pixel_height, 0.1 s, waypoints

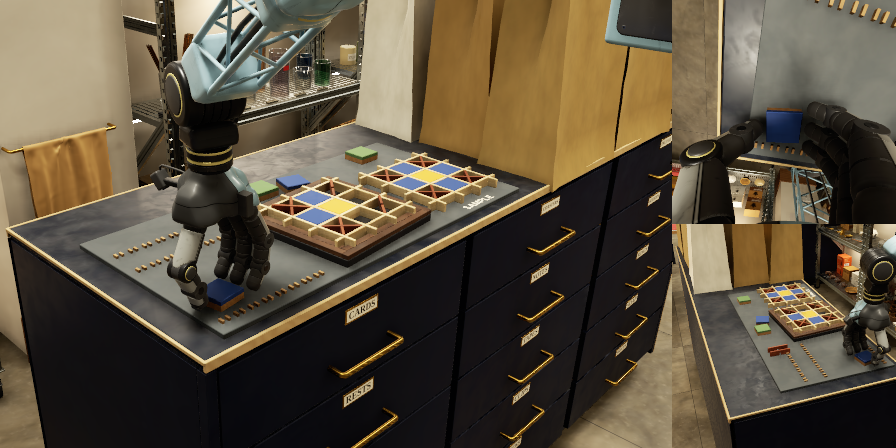R -153 535 941, 2 100 2, 55 -3 83, 56, tips 0 -41 175, 30 39 179, 0 38 178, -30 39 178. Base. Camera 574, 1 42 91, 100 -2 0

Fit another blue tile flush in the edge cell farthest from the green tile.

R218283036500500500501t500501500i500500500m500500500r500500499
